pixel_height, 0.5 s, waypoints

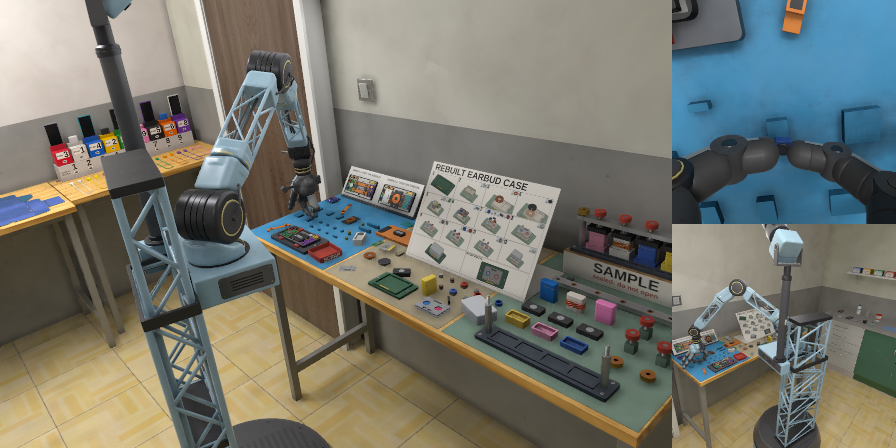R -204 835 1979, 0 100 -1, -47 0 88, 6, tips 0 -16 158, 30 120 161, 0 13 160, -30 119 161. Camera 851, -5 41 91, 99 12 0

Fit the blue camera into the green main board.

R307209042500507500496t500501499i500498501m500498499r500496503
